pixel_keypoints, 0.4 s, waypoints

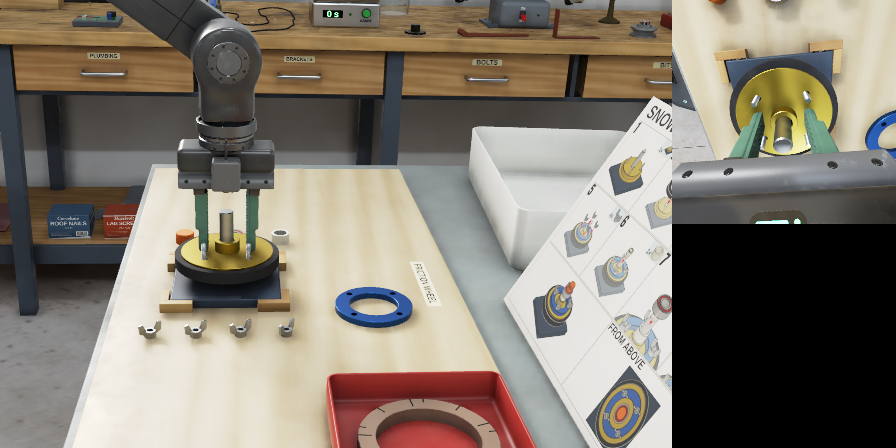R -132 19 1095, -4 93 37, 100 0 10, 45. Base. Camera 500, 4 -93 -37

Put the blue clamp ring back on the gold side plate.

R391328485365473485419474485 B500500500
